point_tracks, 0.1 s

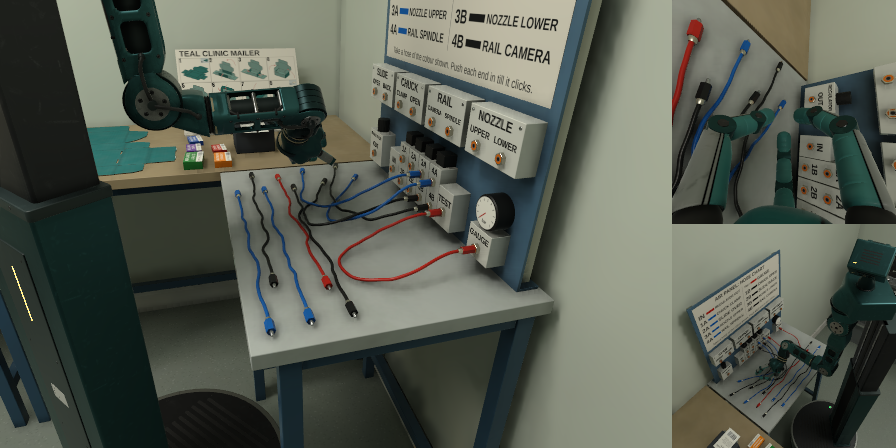R -36 -170 1068, 34 9 94, 87 -41 -28, 27, tips 0 -22 152, 19 11 153, -19 11 153. Base. Camera 444, 2 -89 -46
0: (298.8, 138.4, 0.956)
1: (311.4, 156.2, 1.075)
2: (328.3, 147.2, 1.061)
3: (0.000, -0.022, 0.152)
4: (0.019, 0.011, 0.153)
5: (-0.019, 0.011, 0.153)
base: (0.000, 0.000, 0.000)

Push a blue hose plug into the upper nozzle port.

0: (297.4, 136.0, 0.999)
1: (303.4, 155.5, 1.119)
2: (320.2, 146.6, 1.112)
4: (0.019, 0.011, 0.152)
5: (-0.019, 0.010, 0.153)
